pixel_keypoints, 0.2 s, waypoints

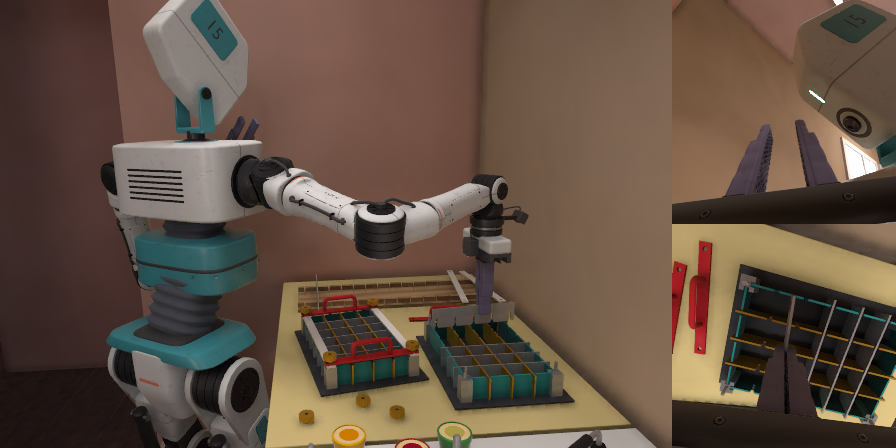R 318 181 1104, 2 98 21, 19 21 -96, 1. L -229 -261 1327, 48 -65 -59, -76 2 -64, 30. Base. Camera 1347, -3 -98 -21

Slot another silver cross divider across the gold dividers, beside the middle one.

R652557494650635490652638496 L395399500 B500500500
